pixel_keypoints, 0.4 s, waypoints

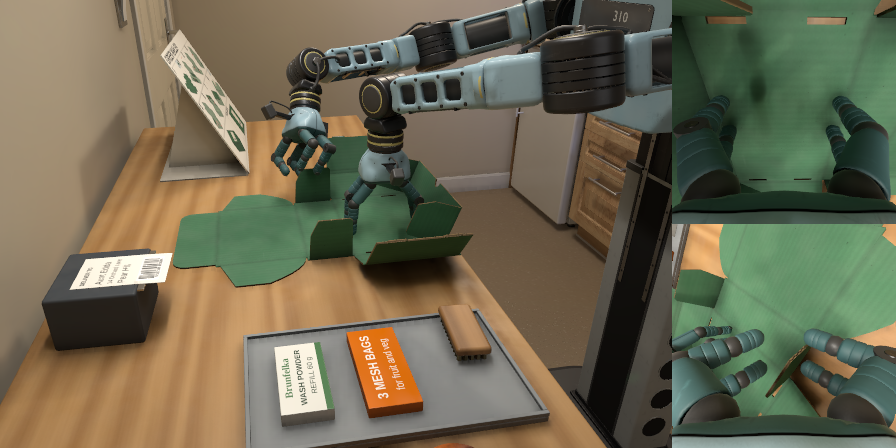R -66 -85 1045, -5 98 -18, -61 11 78, 34, tips 19 -25 109, 19 25 110, -19 25 109, -19 -25 109. L 82 -6 979, 1 90 44, -99 8 -14, 106, tips 19 58 131, 19 -64 130, -19 -64 130, -19 59 131. Base. Camera 1322, -2 -90 -44

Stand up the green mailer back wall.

R480355507485442504466449507t500500500i500500500m500500500r500500500 L545408503511508504577499502t500501501i500505501m500504501r500501500 B500500500
